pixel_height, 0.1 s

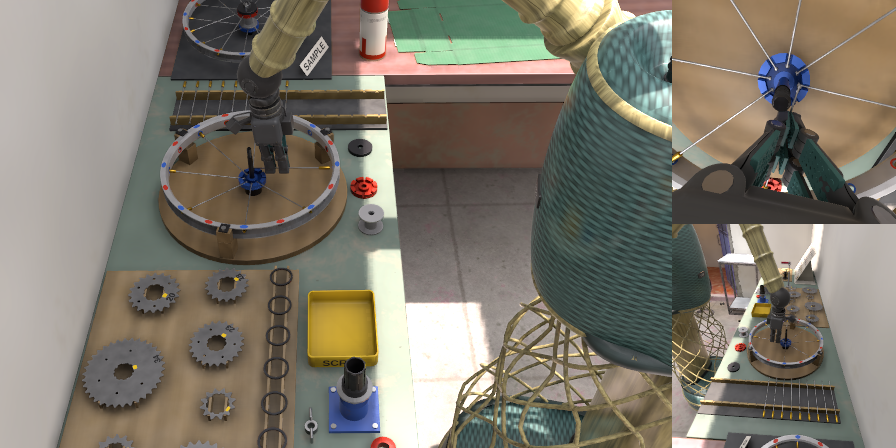R -127 1054 1202, 9 100 0, 8 -1 100, 1. Base. Camera 1130, 0 72 70, 100 0 0

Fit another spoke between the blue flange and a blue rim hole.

R276165073500500500499 B500500500
